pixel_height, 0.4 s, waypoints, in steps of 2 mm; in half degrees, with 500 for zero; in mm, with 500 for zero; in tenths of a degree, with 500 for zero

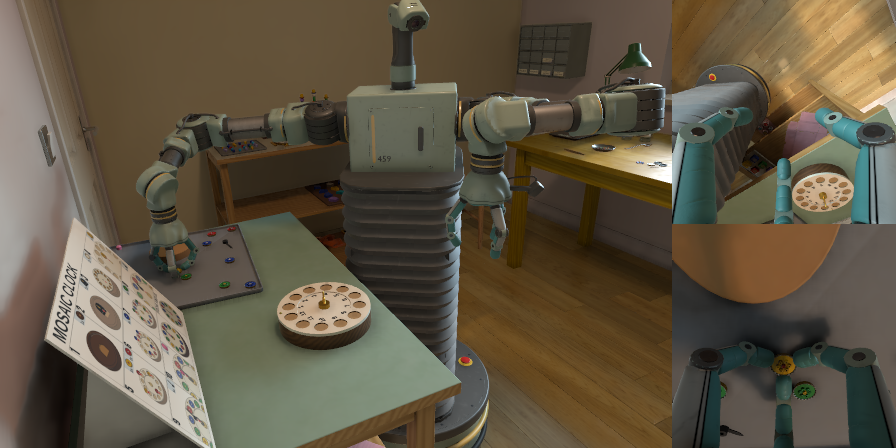R -446 565 1074, 0 100 0, 96 0 -27, 24, tips 0 -21 132, 17 10 132, -17 10 131. L 266 421 861, 0 100 0, 24 0 -97, 80, tips 0 48 147, 42 -24 147, -41 -24 146. Base. Camera 1368, -2 39 92, 100 6 0

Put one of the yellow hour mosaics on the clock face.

R177262417500498500485t500502499i496499498m502499499 L481240474500500500501t500500500i500500500m500501500 B500500500
